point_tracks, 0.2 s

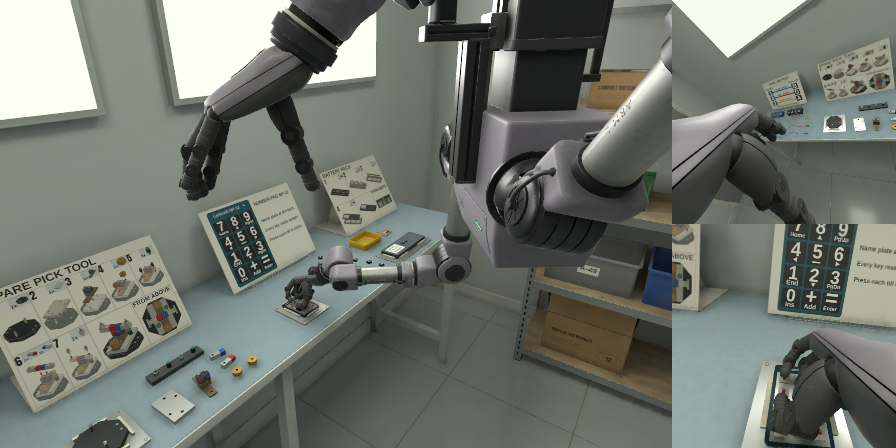R -131 258 1292, -35 93 7, -61 -29 74, 11, tips 16 28 108, 22 64 110, 5 44 74, -11 40 66, -27 38 59. L -86 -46 446, 3 92 39, 100 -2 -5, 96, tips 15 12 123, 26 -105 124, 5 -106 125, -16 -106 122, -40 -102 103. Base. Camera 759, -3 -92 -39
0: (306.8, 269.5, 1.283)
1: (296.1, 306.8, 1.281)
2: (290.9, 302.6, 1.303)
3: (0.016, 0.028, 0.108)
4: (0.022, 0.064, 0.110)
5: (0.005, 0.044, 0.074)
6: (-0.011, 0.040, 0.066)
7: (-0.027, 0.038, 0.059)
10: (243.3, 62.3, 0.399)
11: (309.4, 179.4, 0.444)
12: (204.0, 181.5, 0.449)
13: (0.015, 0.012, 0.123)
14: (0.026, -0.105, 0.124)
15: (0.005, -0.106, 0.125)
16: (-0.016, -0.106, 0.122)
17: (-0.040, -0.102, 0.103)
base: (0.000, 0.000, 0.000)

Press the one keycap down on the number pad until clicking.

0: (307.0, 268.7, 1.281)
1: (296.2, 305.9, 1.279)
2: (291.2, 301.8, 1.301)
3: (0.013, 0.029, 0.111)
10: (243.6, 62.1, 0.399)
11: (309.8, 179.3, 0.443)
12: (204.3, 181.4, 0.449)
